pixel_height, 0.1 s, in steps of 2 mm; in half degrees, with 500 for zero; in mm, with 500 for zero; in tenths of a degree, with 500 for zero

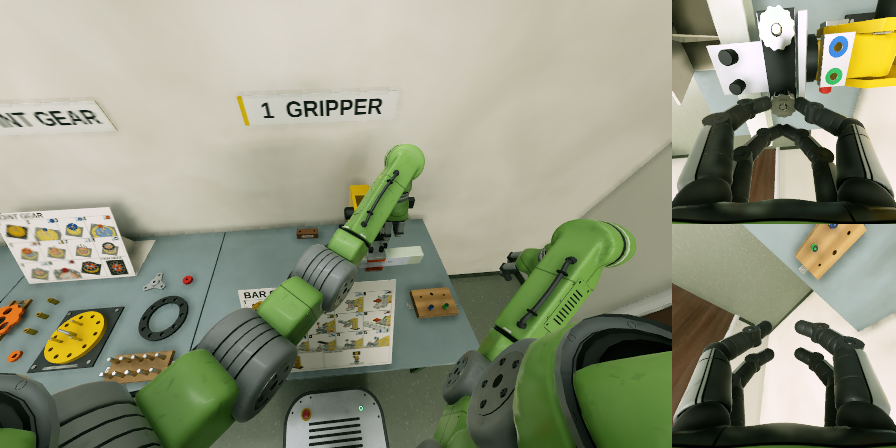R 487 546 285, 24 94 24, -71 0 71, 24, tips 19 -20 147, 18 20 147, -18 20 147, -18 -20 146. L 168 546 449, 6 100 4, 2 -4 100, 22, tips 19 17 145, 18 -20 145, -18 -5 146, -18 4 146. Base. Camera 1610, 0 76 65, 100 0 0

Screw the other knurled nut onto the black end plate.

R520276532500500500501i500501500m500499500r500501500 L389231532500557502485t500469483i500545471m500543463r500457462 B500500500
